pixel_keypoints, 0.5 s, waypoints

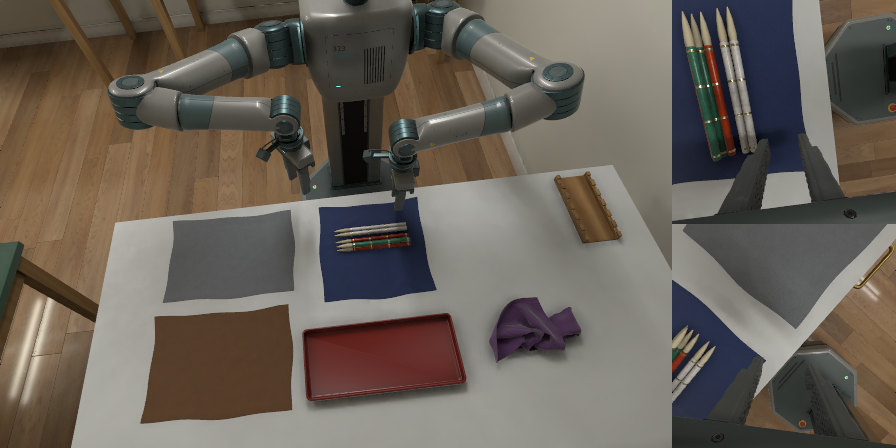R -103 -116 1180, 5 51 86, -61 -66 43, 54. L 176 -69 1205, 6 51 86, -9 -86 51, 37. Base. Camera 1934, -6 -51 -86

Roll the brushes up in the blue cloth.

R487424535493476532487450531 L564427516559452515563477515 B500500500
